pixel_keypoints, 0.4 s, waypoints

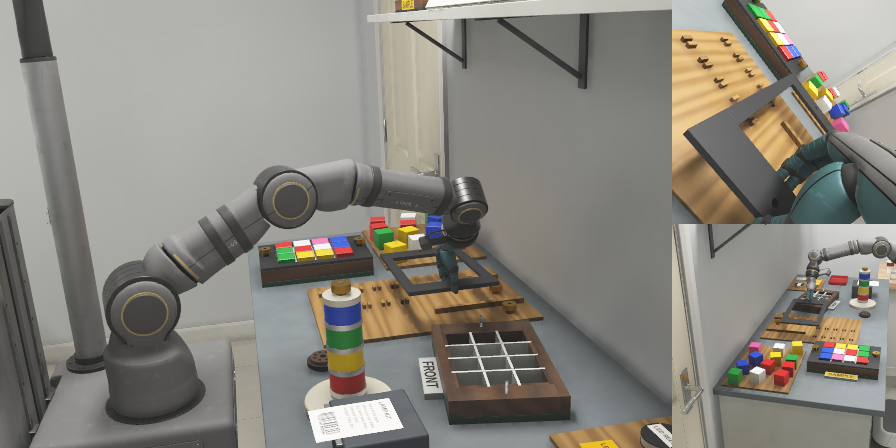R 217 112 1312, 15 94 29, -15 -27 95, 34, tips 13 16 104, 17 62 105, 3 62 106. Base. Camera 1493, -7 -96 -28

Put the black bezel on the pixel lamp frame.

R633532357641640369635624362t503530490i500479494m500489497 B500500500
